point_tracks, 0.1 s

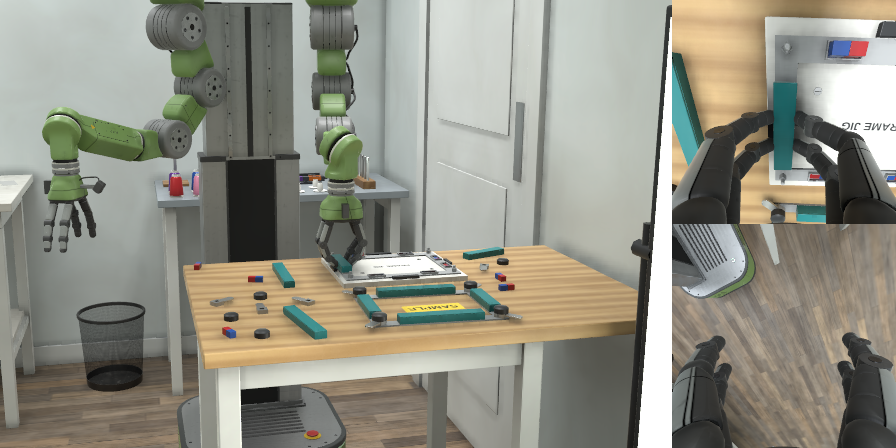R -603 34 1969, 0 98 21, -16 21 -96, 126, tips 18 -74 147, 18 74 147, -18 74 147, -18 -74 147. L 11 80 1939, 0 98 21, 97 -5 22, 17, tips 19 17 146, 18 -17 146, -18 -17 145, -18 17 145. Base. Camera 509, 0 -98 -20
0: (66.2, 185.9, 1.943)
1: (84.1, 231.0, 2.039)
2: (54.6, 245.4, 1.898)
3: (0.018, -0.074, 0.147)
4: (0.018, 0.074, 0.147)
5: (-0.018, 0.074, 0.147)
6: (-0.018, -0.074, 0.147)
10: (340.1, 205.9, 1.914)
11: (348.1, 258.1, 1.943)
12: (331.9, 259.0, 1.934)
13: (0.019, 0.017, 0.146)
14: (0.018, -0.017, 0.146)
15: (-0.018, -0.017, 0.145)
16: (-0.018, 0.017, 0.145)
base: (0.000, 0.000, 0.000)

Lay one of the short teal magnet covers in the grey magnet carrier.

0: (66.2, 185.9, 1.943)
1: (84.2, 231.0, 2.039)
2: (54.6, 245.4, 1.898)
10: (340.4, 207.1, 1.915)
11: (345.1, 259.4, 1.942)
12: (335.5, 260.0, 1.937)
13: (0.019, -0.002, 0.138)
14: (0.018, 0.010, 0.132)
15: (-0.018, 0.009, 0.132)
16: (-0.018, -0.010, 0.133)
